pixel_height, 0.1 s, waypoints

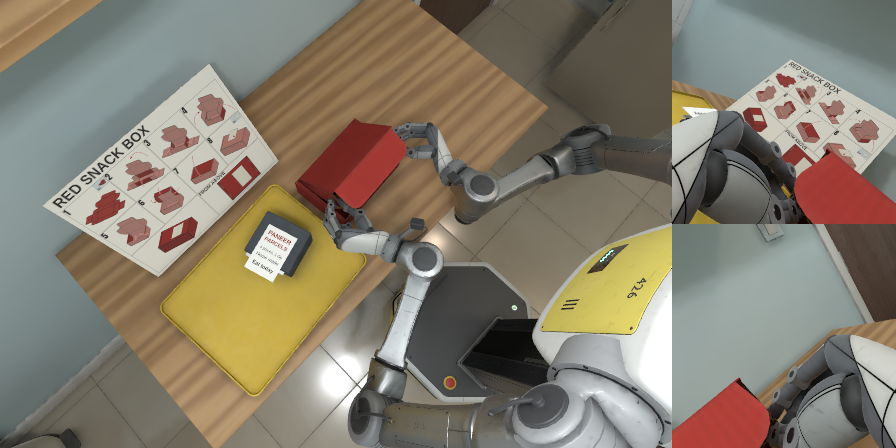R 138 820 423, -92 33 22, 19 -14 97, 1, tips 17 41 134, 26 59 135, 7 56 136, -11 49 130. L 3 822 261, -41 33 85, 91 13 39, 2, tips 17 -41 134, 27 -61 136, 7 -57 135, -11 -47 60. Base. Camera 939, 0 97 25, 100 0 0

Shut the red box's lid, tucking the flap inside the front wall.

R391140115499498498499t502521492i497489495m498491496r500500500 L336204113499501498498t493481492i498511496m499510495r500500500 B500500500
